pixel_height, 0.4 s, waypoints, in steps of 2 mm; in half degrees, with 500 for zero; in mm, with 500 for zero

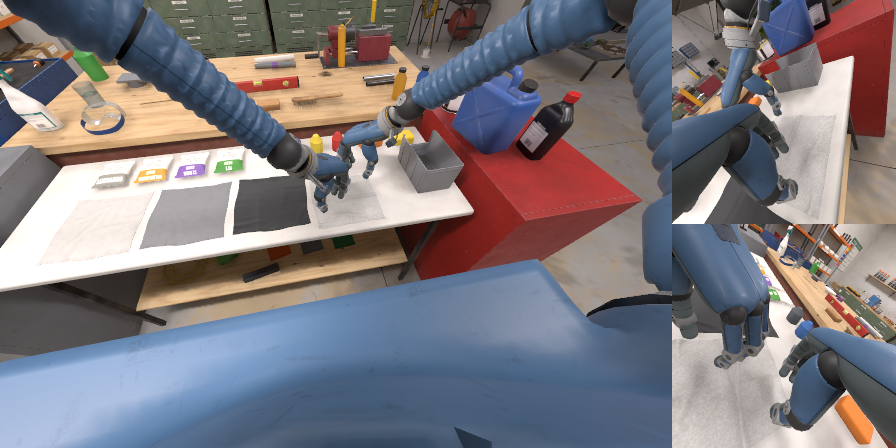R 80 598 691, 1 100 0, -85 1 52, 60, tips 26 32 198, 37 118 200, 7 118 199, -22 119 194. L -16 598 534, -1 100 1, -59 0 -81, 60, tips 26 -32 198, 37 -118 200, 7 -118 200, -22 -119 194. Camera 1474, 0 81 58, 100 0 0

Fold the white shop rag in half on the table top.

R343167434500439503501t500500500i500500500m500500500r500501500 L345203434500562499499t500500500i500500500m500500500r500501500
